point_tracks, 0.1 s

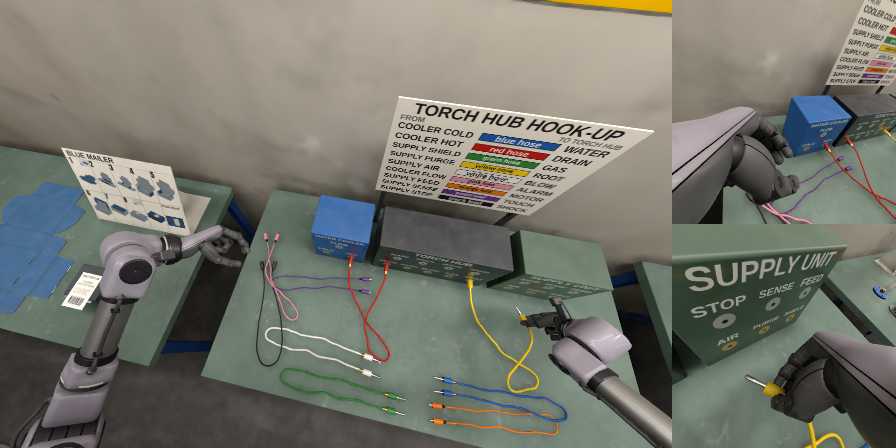R 574 290 729, -35 36 87, 91 -8 40, 8, tips 14 33 125, 21 58 126, 5 56 125, -12 43 56, -28 40 51. L -243 82 622, 63 57 52, -27 79 -55, 23, tips 15 -28 124, 22 -66 125, 5 -66 125, -11 -40 66, -27 -38 59. Base. Head 0 64. Camera 873, 0 -44 -90
0: (575.8, 319.6, 0.625)
1: (524.6, 321.6, 0.723)
2: (530.3, 319.3, 0.735)
3: (0.014, 0.033, 0.125)
4: (0.021, 0.058, 0.126)
5: (0.005, 0.056, 0.125)
6: (-0.012, 0.043, 0.056)
7: (-0.028, 0.040, 0.051)
10: (195.6, 228.6, 0.560)
11: (235.3, 262.5, 0.611)
12: (243.5, 247.9, 0.634)
13: (0.015, -0.028, 0.124)
14: (0.022, -0.066, 0.125)
15: (0.005, -0.066, 0.125)
16: (-0.011, -0.040, 0.066)
17: (-0.027, -0.038, 0.059)
base: (0.000, 0.000, 0.000)
head: (0.000, 1.116)

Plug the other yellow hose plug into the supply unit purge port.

0: (586.0, 326.5, 0.629)
1: (532.3, 324.2, 0.729)
2: (536.4, 323.8, 0.737)
3: (0.016, 0.051, 0.119)
4: (0.020, 0.047, 0.122)
5: (0.005, 0.048, 0.122)
7: (-0.027, 0.040, 0.051)
10: (195.5, 228.6, 0.560)
11: (235.2, 262.5, 0.611)
12: (243.4, 247.9, 0.634)
head: (0.001, 1.116)
